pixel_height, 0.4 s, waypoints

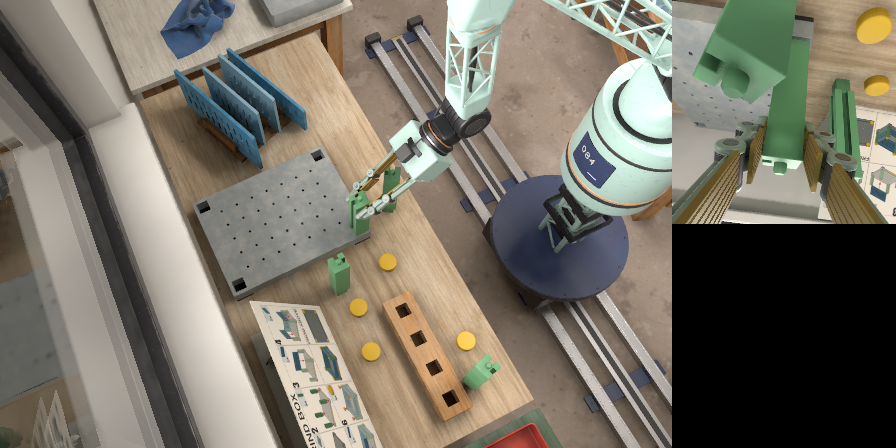R 27 1351 647, -68 65 -34, 45 1 -89, 39. Camera 1545, -2 92 40, 100 3 0

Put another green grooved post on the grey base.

R360203192501500500522
